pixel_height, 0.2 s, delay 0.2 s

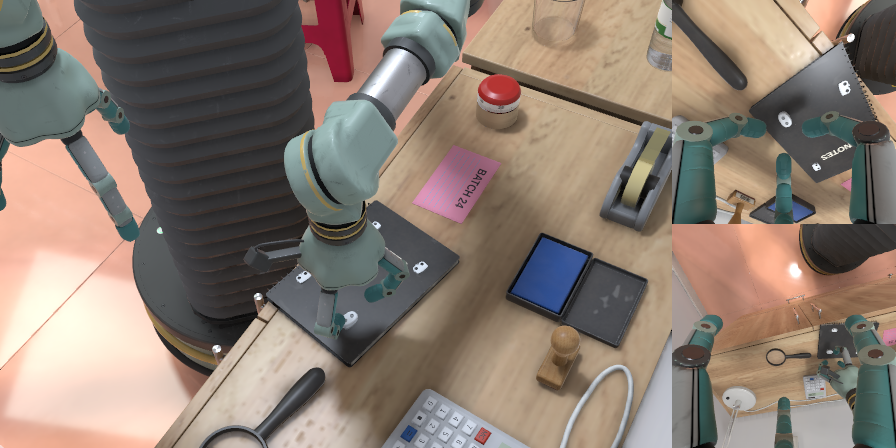R -284 552 508, 0 100 0, 97 0 22, 142, tips 0 -82 147, 71 41 147, -71 41 147. L -40 784 507, 0 100 0, -64 0 77, 43, tips 0 30 133, 25 -15 132, -25 -15 132. Camera 844, -5 78 62, 100 7 0

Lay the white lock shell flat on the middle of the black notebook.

R080180292500500500500 L346303056500500500495t500497499i498501499m502501500
